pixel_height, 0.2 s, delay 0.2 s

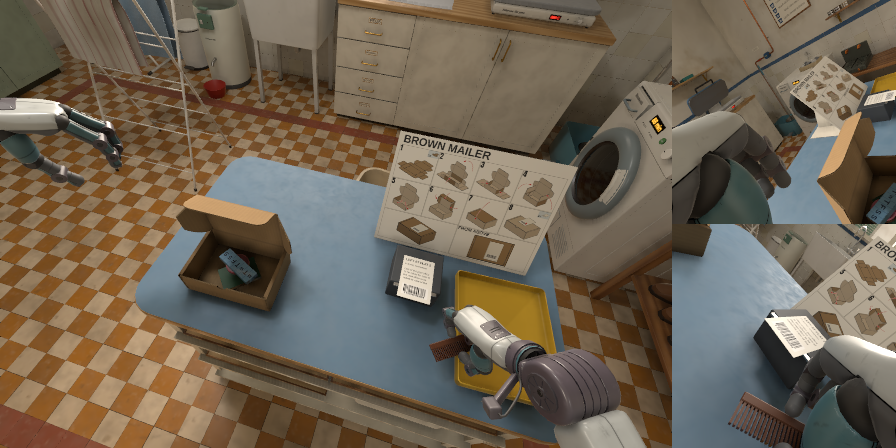R 291 671 203, 2 100 5, -26 -4 96, 17, tips 24 32 133, 26 83 135, 8 56 79. L -432 408 436, 28 95 10, -84 30 -45, 56, tips 21 -20 153, 30 -96 155, 6 -97 155. Base. Camera 730, 4 79 61, 100 -5 0

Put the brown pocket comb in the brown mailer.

R406333063502494500485t500505498i501494498m500500500 L092166320500500500501t500500500i500500500 B500500500
